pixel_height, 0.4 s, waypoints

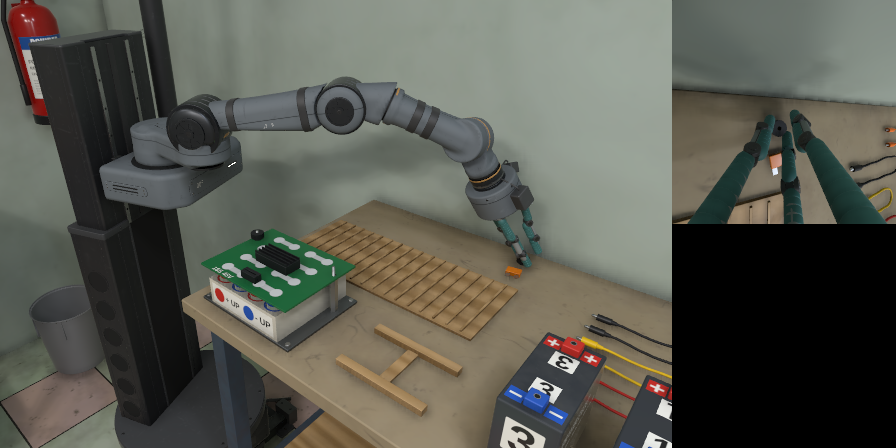R 395 544 908, 53 85 6, 84 -53 10, 29. Base. Camera 563, 0 46 89, 100 0 0

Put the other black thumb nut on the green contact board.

R503214121495468508491 B500500500
